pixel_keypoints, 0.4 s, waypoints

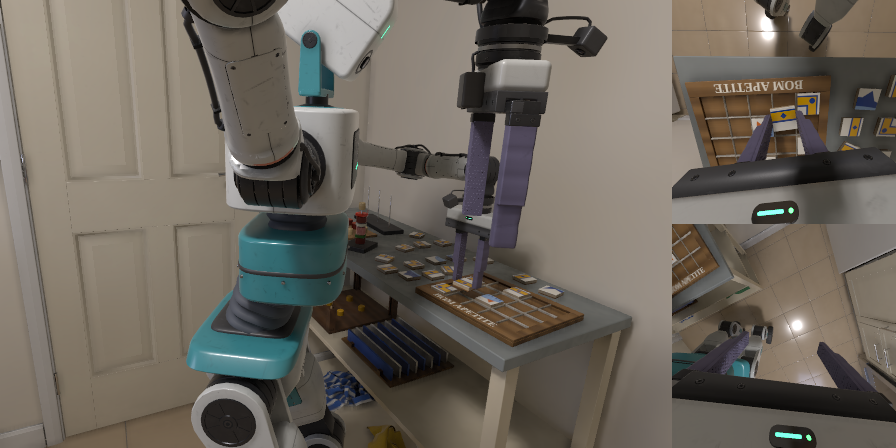R 173 -6 490, -4 97 26, -9 25 -96, 128. L 310 130 1003, -5 96 26, -60 -24 77, 44. Base. Camera 433, 4 -96 -26

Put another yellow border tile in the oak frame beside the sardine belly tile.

R662331500634471500667518500 L646525453629593454649607454 B500500500
